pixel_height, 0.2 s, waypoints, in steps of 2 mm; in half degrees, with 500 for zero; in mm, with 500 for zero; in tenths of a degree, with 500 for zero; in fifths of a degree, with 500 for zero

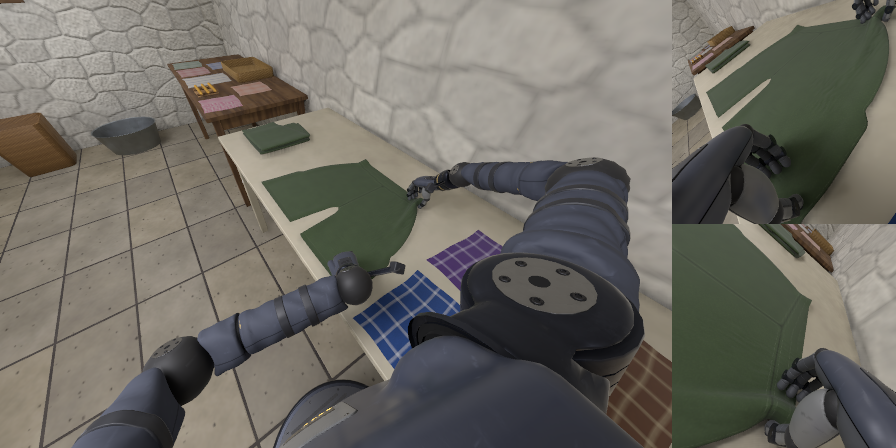R 310 587 649, -2 100 5, -49 -5 87, 37, tips 15 20 124, 21 73 125, 3 71 125, -12 71 122, -28 73 110. L 47 586 324, 12 99 8, 25 5 -97, 34, tips 16 -22 125, 21 -72 125, 4 -71 126, -13 -71 121, -28 -73 110. Base. Head -35 48. Camera 1404, 0 74 67, 100 0 0

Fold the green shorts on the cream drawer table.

R414200407500500500469t502526493i500487497m501492498r499496500l500496500 L351275407500500500478t501482496i500510498m501506499r500505500l500506500 B500500500 E500500
